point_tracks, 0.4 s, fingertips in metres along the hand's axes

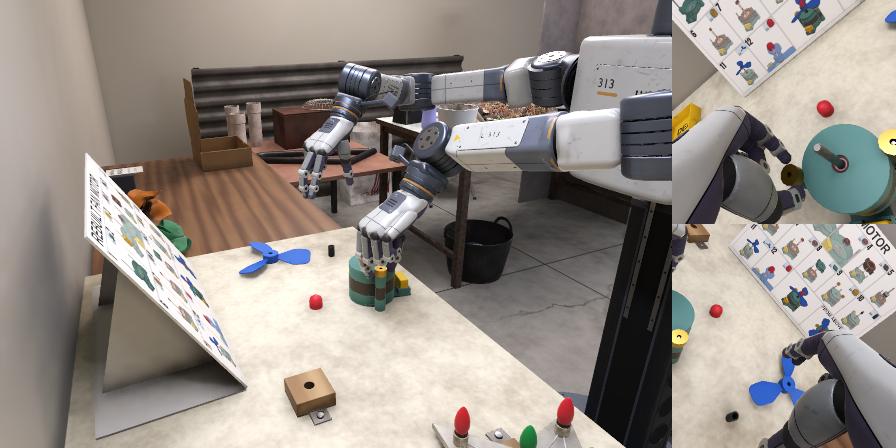R -12 -78 983, 2 93 37, -72 27 -64, 96, tips 15 -10 124, 23 104 125, 7 105 126, -10 40 66, -21 38 59. L 75 75 812, 2 92 38, 89 -19 41, 14, tips 16 -26 124, 16 -67 126, 7 -44 70, -9 -40 61, -22 -39 55. Base. Camera 462, -2 -92 -38
0: (327.8, 126.5, 0.938)
1: (348.9, 179.0, 1.020)
2: (307.8, 191.4, 0.946)
3 thumb: (0.015, -0.010, 0.124)
4 index: (0.023, 0.104, 0.125)
5 middle: (0.007, 0.105, 0.126)
6 ring: (-0.010, 0.040, 0.066)
7 little: (-0.021, 0.038, 0.059)
10: (380.4, 200.7, 0.767)
11: (387.5, 264.9, 0.819)
12: (370.4, 269.4, 0.805)
13 thumb: (0.016, -0.026, 0.124)
14 index: (0.016, -0.067, 0.126)
15 middle: (0.007, -0.044, 0.070)
16 ring: (-0.009, -0.040, 0.061)
17 little: (-0.022, -0.039, 0.055)
base: (0.000, 0.000, 0.000)

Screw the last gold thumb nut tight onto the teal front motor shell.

0: (327.8, 126.6, 0.939)
1: (348.8, 179.1, 1.020)
2: (307.8, 191.5, 0.946)
3 thumb: (0.015, -0.010, 0.123)
10: (379.9, 200.1, 0.767)
11: (382.8, 263.6, 0.822)
12: (375.1, 269.9, 0.802)
13 thumb: (0.015, -0.028, 0.124)
14 index: (0.016, -0.060, 0.125)
15 middle: (0.007, -0.044, 0.074)
16 ring: (-0.010, -0.040, 0.066)
17 little: (-0.021, -0.039, 0.060)
